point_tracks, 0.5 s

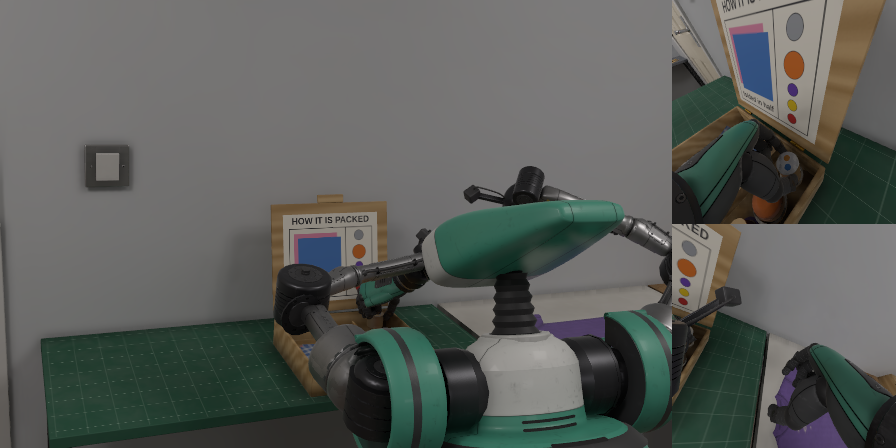R 326 85 1615, -9 95 29, -4 -29 96, 31, tips 15 15 124, 15 78 125, 6 43 74, -10 40 66, -22 39 60. L 86 197 1696, -1 76 65, 99 11 -11, 18, tips 15 -24 124, 15 -69 125, 7 -45 62, -10 -42 56, -22 -42 52. Base. Camera 1502, 8 -96 -28
0: (500.2, 208.4, 1.580)
1: (494.5, 268.0, 1.590)
2: (488.8, 259.6, 1.639)
3: (0.015, 0.015, 0.124)
4: (0.015, 0.078, 0.125)
5: (0.006, 0.043, 0.074)
6: (-0.010, 0.040, 0.066)
7: (-0.022, 0.039, 0.060)
10: (377.0, 273.9, 1.617)
11: (383.1, 314.2, 1.694)
12: (365.7, 312.1, 1.698)
13: (0.015, -0.024, 0.124)
14: (0.015, -0.069, 0.125)
15: (0.007, -0.045, 0.062)
16: (-0.010, -0.042, 0.056)
17: (-0.022, -0.042, 0.052)
base: (0.000, 0.000, 0.000)

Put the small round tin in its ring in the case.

0: (500.2, 208.3, 1.580)
1: (494.6, 267.9, 1.590)
2: (488.9, 259.5, 1.639)
4: (0.015, 0.079, 0.126)
5: (0.006, 0.044, 0.074)
6: (-0.010, 0.040, 0.065)
7: (-0.022, 0.040, 0.059)
10: (375.6, 285.5, 1.625)
11: (378.3, 324.6, 1.702)
12: (367.8, 323.3, 1.704)
13: (0.016, -0.037, 0.121)
14: (0.017, -0.056, 0.122)
15: (0.007, -0.045, 0.063)
16: (-0.011, -0.042, 0.056)
17: (-0.021, -0.042, 0.051)
